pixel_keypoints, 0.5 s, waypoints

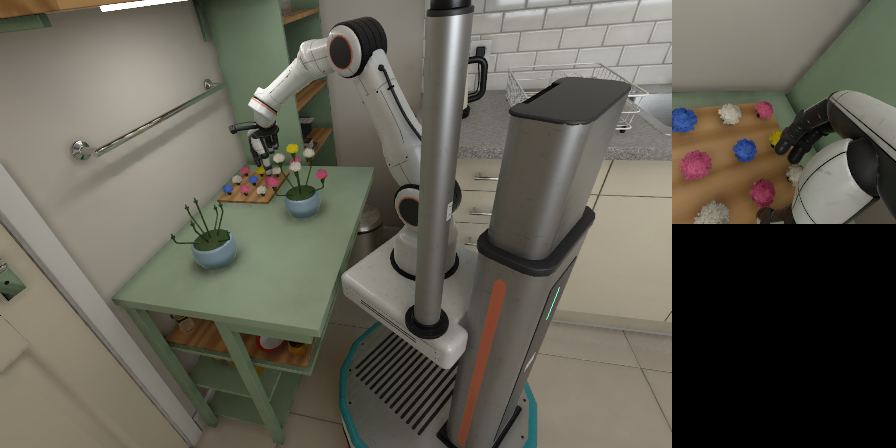R -267 -217 1269, 9 80 60, -44 -51 74, 68, tips 22 21 177, 33 111 178, 9 111 178, -14 57 93, -30 55 85. Base. Camera 633, -11 -81 -58

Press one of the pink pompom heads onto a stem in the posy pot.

R424373509434423512428412505t500505500i500495500m500495500r500500500l500500500 B500500500
